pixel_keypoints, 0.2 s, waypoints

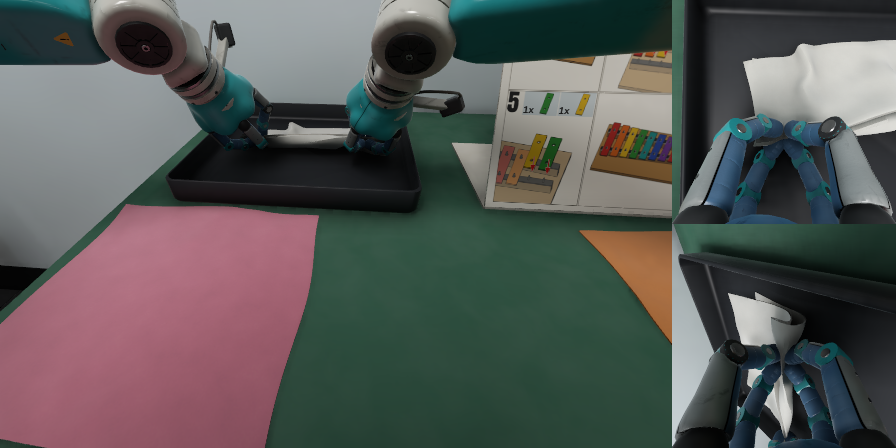R 46 -131 454, -11 19 98, -74 64 -20, 6, tips 0 -11 120, 8 0 119, 0 9 120, -10 0 120. L -125 -137 461, 23 21 95, 73 -68 -3, 4, tips 0 10 120, 10 0 121, 0 -8 120, -7 0 120. Base. Head 4 40. Camera 226, 0 -77 -64

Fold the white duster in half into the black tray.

R549301498532368497523380500t500513492i480500487m500480487r520500486 L370297500424364500415377500t500486491i477500484m500520485r519500486 E500501
